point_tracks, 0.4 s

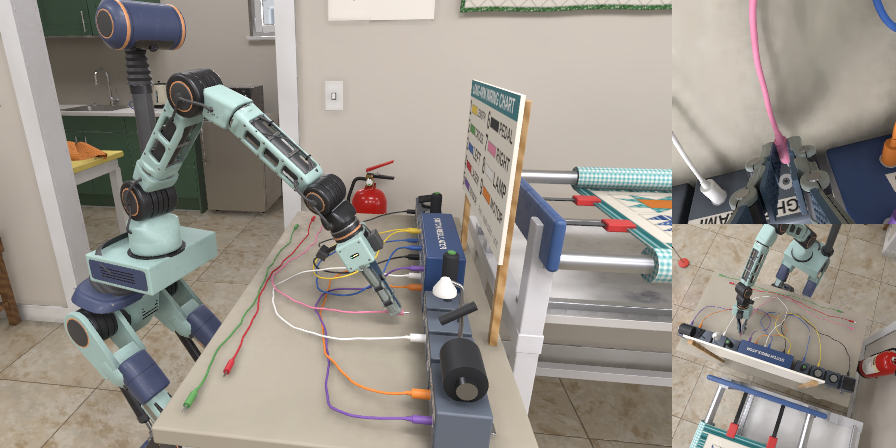R 121 172 962, 51 83 23, 13 -34 93, 11. Base. Camera 548, 0 -94 -35
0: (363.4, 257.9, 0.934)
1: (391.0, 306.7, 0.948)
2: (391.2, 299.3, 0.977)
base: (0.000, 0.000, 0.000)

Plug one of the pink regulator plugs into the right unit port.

0: (372.8, 259.8, 0.924)
1: (400.5, 307.8, 0.943)
2: (400.4, 302.9, 0.961)
